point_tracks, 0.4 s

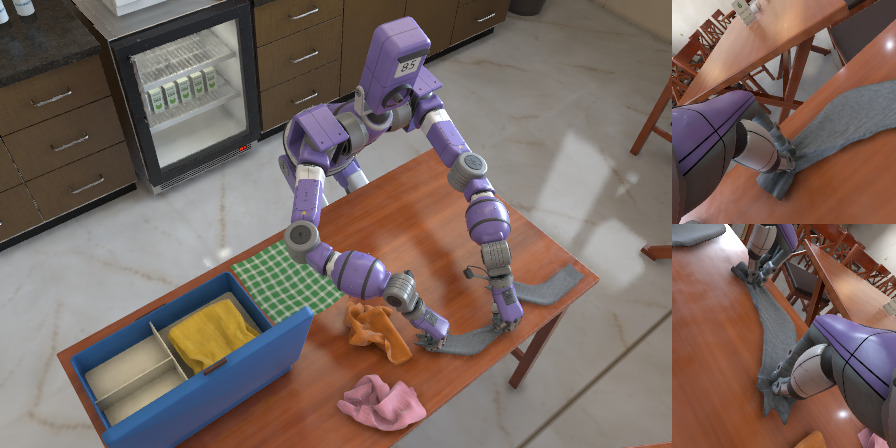R 261 315 1664, 0 65 76, 92 29 -25, 0, tips 14 38 126, 21 49 125, 4 49 126, -13 47 122. L 453 286 1696, -2 66 75, -43 -68 59, 0, tips 15 -38 126, 21 -51 126, 3 -50 126, -13 -47 122. Base. Camera 1486, 3 -64 -77
0: (436.0, 314.5, 1.573)
1: (426.8, 336.7, 1.666)
2: (433.9, 339.2, 1.661)
3: (0.014, 0.038, 0.126)
4: (0.021, 0.049, 0.125)
5: (0.004, 0.049, 0.126)
6: (-0.013, 0.047, 0.122)
10: (507.1, 301.2, 1.606)
11: (495.1, 322.8, 1.702)
12: (499.3, 328.4, 1.690)
13: (0.015, -0.038, 0.126)
14: (0.021, -0.051, 0.126)
15: (0.003, -0.050, 0.126)
16: (-0.013, -0.047, 0.122)
base: (0.000, 0.000, 0.000)

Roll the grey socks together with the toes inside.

0: (436.3, 313.4, 1.567)
1: (426.9, 335.6, 1.661)
2: (434.0, 338.2, 1.656)
3: (0.016, 0.054, 0.120)
4: (0.020, 0.041, 0.122)
5: (0.005, 0.044, 0.123)
10: (508.2, 299.6, 1.601)
11: (495.9, 321.2, 1.697)
12: (500.2, 326.9, 1.685)
13: (0.016, -0.055, 0.120)
14: (0.020, -0.044, 0.123)
15: (0.004, -0.045, 0.124)
